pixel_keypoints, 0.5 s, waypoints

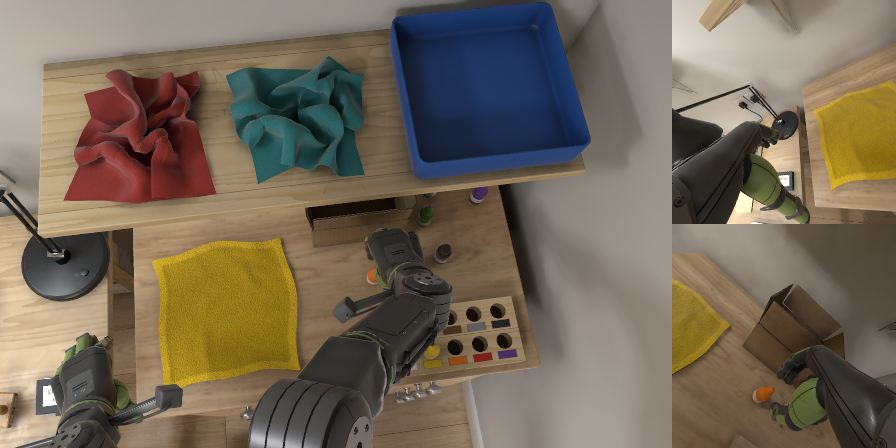R 73 72 970, -1 32 95, -22 -92 31, 34, tips 15 22 124, 24 71 126, 6 72 125, -10 40 66, -22 40 59. L -309 221 836, -1 32 95, 50 82 -27, 96, tips 15 12 123, 21 -106 124, 4 -106 125, -13 -107 122, -28 -104 102. Base. Camera 1044, 1 -32 -95

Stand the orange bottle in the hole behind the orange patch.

R546536543544591538536541539t500500500i500501500m500500500l500500500 L252718500
